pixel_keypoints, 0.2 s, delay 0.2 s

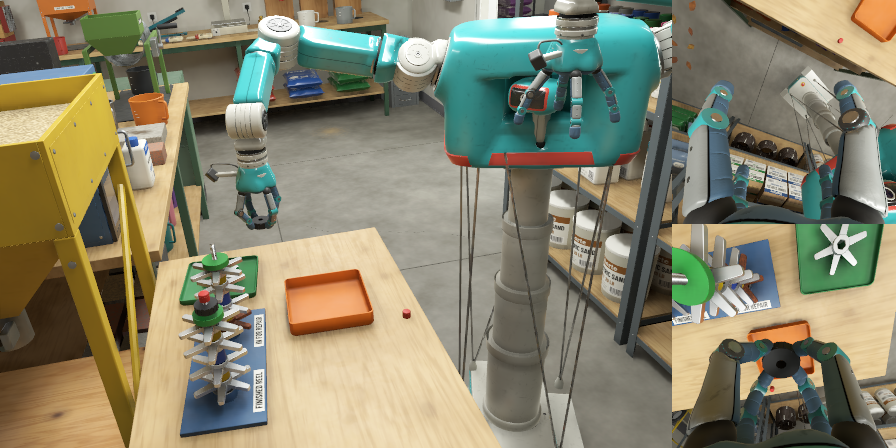R -156 -8 1188, 7 89 45, 74 -35 57, 31, tips 0 -25 123, 20 0 123, 0 20 123, -24 0 122. L 372 -173 915, 8 89 46, -98 -1 19, 126, tips 0 73 123, 73 0 123, 0 -73 123, -73 0 123. Base. Camera 1597, -8 -89 -46

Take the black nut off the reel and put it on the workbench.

R447438566448516567460507560t500515493i473502485m502478489r521502490 L736225500 B500500500
